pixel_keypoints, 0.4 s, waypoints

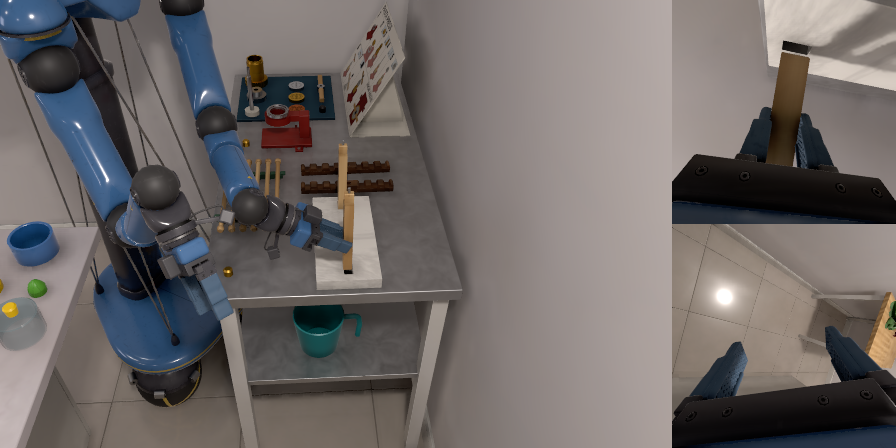R -210 143 969, 38 91 17, 50 -5 -86, 94. L 18 36 1255, 88 32 36, -6 -66 74, 31. Base. Camera 989, 1 -74 -67

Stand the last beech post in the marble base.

R347529500 L460506510508526501509536519 B500500500
